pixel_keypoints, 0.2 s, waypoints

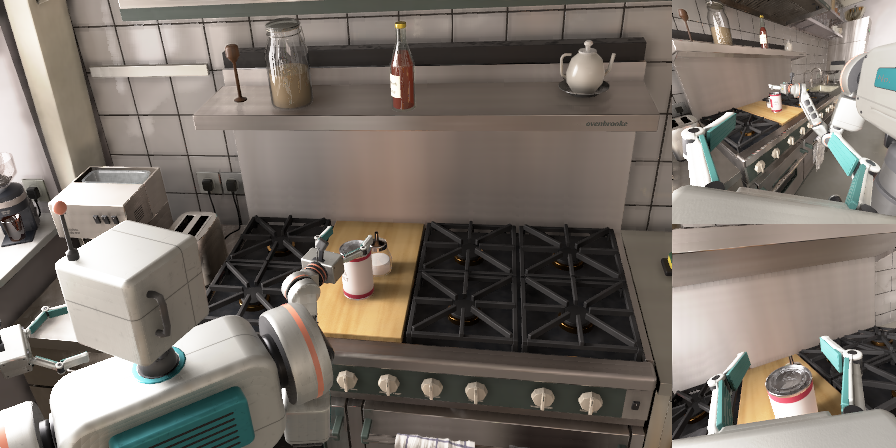R 38 33 1883, 48 -52 70, 87 19 -46, 116. L -595 249 1562, 89 -25 39, 45 64 -62, 144. Camera 1252, -9 -85 -52

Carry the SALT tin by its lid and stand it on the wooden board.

R490548493491505494533520492 L192682500
